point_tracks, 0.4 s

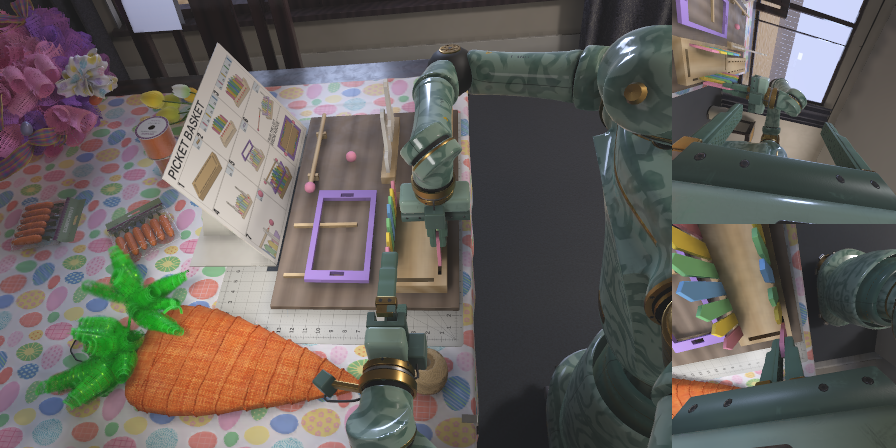R 179 26 1119, 17 65 74, 98 -3 -20, 5. L 79 87 860, 12 -76 64, -18 -65 -74, 110. Base. Camera 1011, -16 -65 -74
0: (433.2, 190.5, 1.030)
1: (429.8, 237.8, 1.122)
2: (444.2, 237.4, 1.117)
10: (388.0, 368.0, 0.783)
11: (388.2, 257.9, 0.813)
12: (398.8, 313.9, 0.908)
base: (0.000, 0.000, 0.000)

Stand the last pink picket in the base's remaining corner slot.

0: (434.3, 197.3, 1.049)
1: (432.1, 243.3, 1.139)
2: (443.6, 243.1, 1.135)
10: (388.2, 368.0, 0.783)
11: (388.3, 257.9, 0.812)
12: (398.9, 313.9, 0.908)
